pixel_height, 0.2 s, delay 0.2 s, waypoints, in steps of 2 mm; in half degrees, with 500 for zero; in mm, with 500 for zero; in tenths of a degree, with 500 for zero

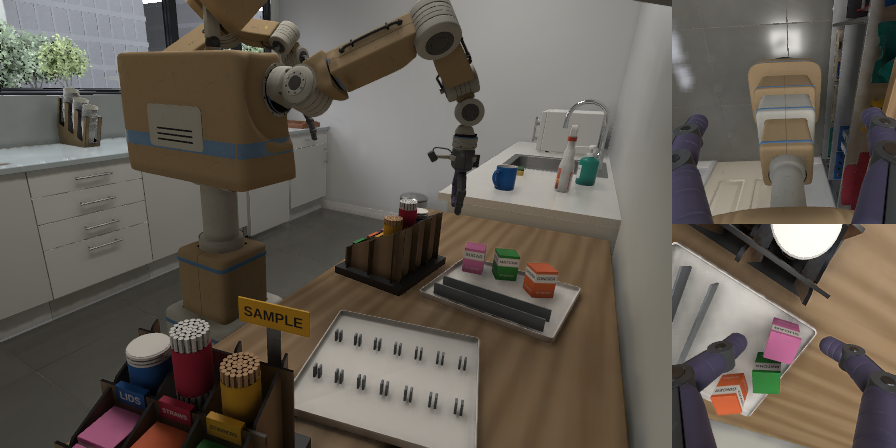R 320 288 1021, -1 100 -1, 16 1 99, 61, tips 0 -40 146, 0 38 146. L -130 157 1380, 0 100 0, 85 0 -53, 126, tips 0 75 146, 0 -74 147. Base. Camera 1309, 1 32 95, 100 -3 0

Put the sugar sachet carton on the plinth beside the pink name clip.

R469224484500531498501t500500500i500501500 L294133576 B500500500
